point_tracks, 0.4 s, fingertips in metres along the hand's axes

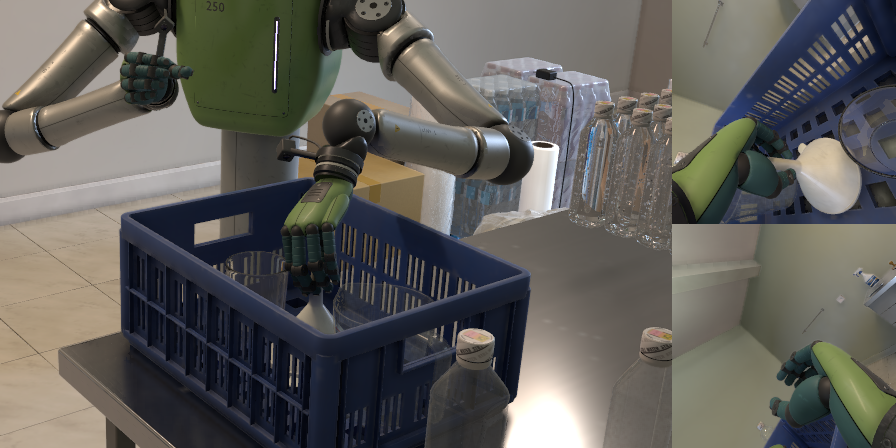R -236 -226 1526, 69 12 -71, -71 -9 -70, 24, tips 15 27 124, 21 66 125, 4 66 125, -13 68 121, -27 69 109. L -28 78 1392, 13 98 17, 57 -22 79, 11, tips 14 -34 124, 20 -61 126, 4 -60 125, -13 -55 122, -28 -57 110. Camera 692, 6 -94 -35
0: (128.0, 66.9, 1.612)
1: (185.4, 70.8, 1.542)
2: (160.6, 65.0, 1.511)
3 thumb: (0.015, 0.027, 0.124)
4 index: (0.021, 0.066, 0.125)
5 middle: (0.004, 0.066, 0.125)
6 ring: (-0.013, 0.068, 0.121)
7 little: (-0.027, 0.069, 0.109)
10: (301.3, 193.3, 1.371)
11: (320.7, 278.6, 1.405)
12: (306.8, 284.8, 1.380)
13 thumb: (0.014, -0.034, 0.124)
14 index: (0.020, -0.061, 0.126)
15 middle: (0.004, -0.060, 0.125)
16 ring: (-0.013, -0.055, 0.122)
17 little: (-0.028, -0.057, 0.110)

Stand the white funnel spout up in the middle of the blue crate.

0: (128.0, 66.9, 1.612)
1: (185.5, 70.8, 1.542)
2: (160.5, 64.9, 1.511)
6 ring: (-0.012, 0.068, 0.121)
10: (300.4, 199.2, 1.374)
11: (317.3, 285.3, 1.403)
12: (308.5, 289.3, 1.387)
13 thumb: (0.016, -0.051, 0.118)
14 index: (0.020, -0.049, 0.121)
15 middle: (0.004, -0.054, 0.122)
17 little: (-0.027, -0.057, 0.110)
